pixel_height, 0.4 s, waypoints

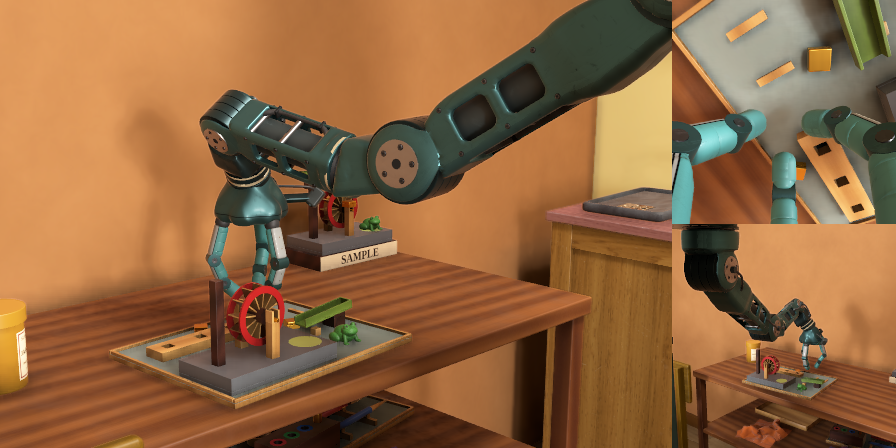R -115 351 1260, 0 100 0, -21 0 -98, 30, tips 0 -24 153, 20 12 152, -20 12 152. Camera 412, 0 21 98, 100 0 0

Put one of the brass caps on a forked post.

R283290060499550500499t500500500i500499500m500500500
